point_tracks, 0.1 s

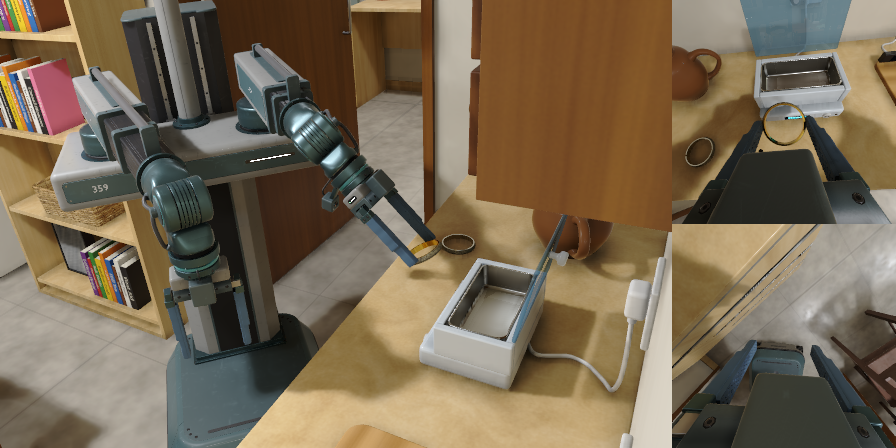R -182 180 904, 9 87 49, -96 20 -18, 80. L 133 37 955, 68 73 0, -49 46 -74, 64. Camera 625, -9 -87 -49
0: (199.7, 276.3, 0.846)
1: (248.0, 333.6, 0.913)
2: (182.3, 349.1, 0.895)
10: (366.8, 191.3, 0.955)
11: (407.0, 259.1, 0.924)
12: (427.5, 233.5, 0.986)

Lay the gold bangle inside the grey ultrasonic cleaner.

0: (199.9, 276.5, 0.845)
1: (248.1, 333.8, 0.913)
2: (182.5, 349.3, 0.895)
10: (385.8, 196.0, 0.923)
11: (432.5, 262.3, 0.891)
12: (449.8, 238.8, 0.945)
